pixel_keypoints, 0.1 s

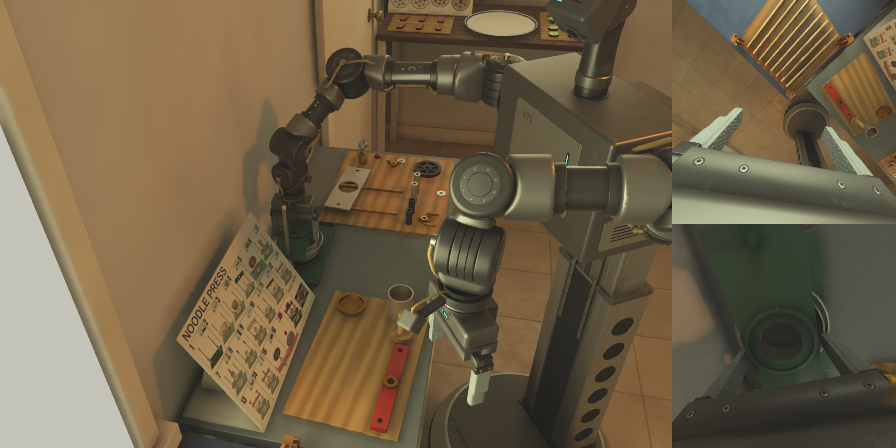R -110 26 1726, 4 78 62, 98 9 -17, 100. L 168 195 875, 4 79 61, -31 -58 76, 110. Base. Camera 1168, -4 -79 -61

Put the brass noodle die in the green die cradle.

R456460499439509499481514499 L625614500 B500500500
